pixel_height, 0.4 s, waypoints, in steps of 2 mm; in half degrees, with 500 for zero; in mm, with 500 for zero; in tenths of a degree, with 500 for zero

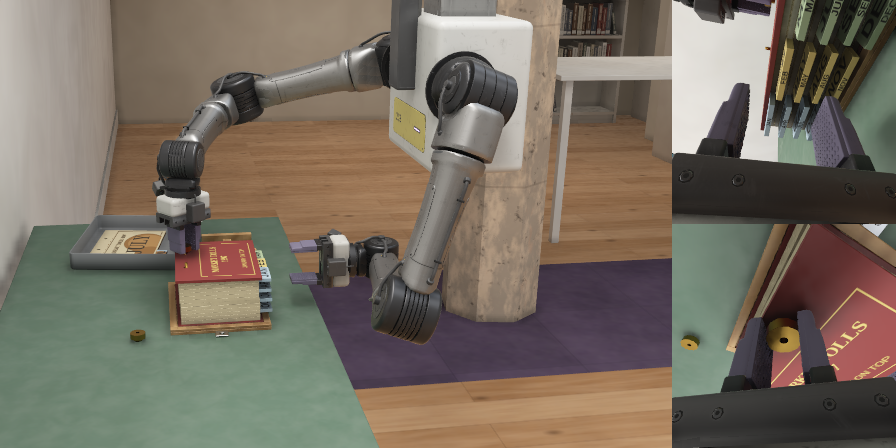R -290 597 1755, 0 100 0, 67 0 74, 25. L -68 633 1755, -98 1 -18, 1 100 0, 54. Base. Camera 1519, 1 30 95, 100 -2 0

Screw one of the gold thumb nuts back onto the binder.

R184243461499570499475 L296262443 B500500500
